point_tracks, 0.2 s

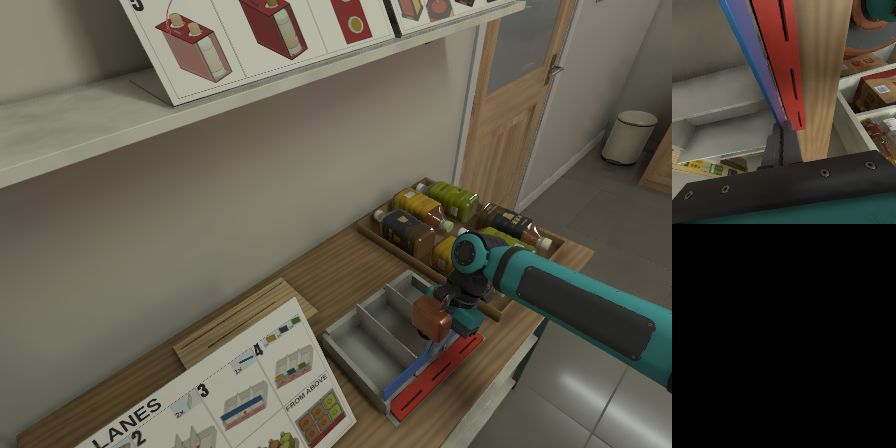R 200 258 743, -32 89 32, 63 46 -63, 2. Camera 769, -7 -77 -63
0: (455.8, 299.2, 0.705)
1: (426.8, 342.9, 0.750)
2: (435.2, 350.1, 0.736)

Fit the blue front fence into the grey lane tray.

0: (456.0, 300.7, 0.705)
1: (427.2, 344.5, 0.750)
2: (434.8, 351.0, 0.737)
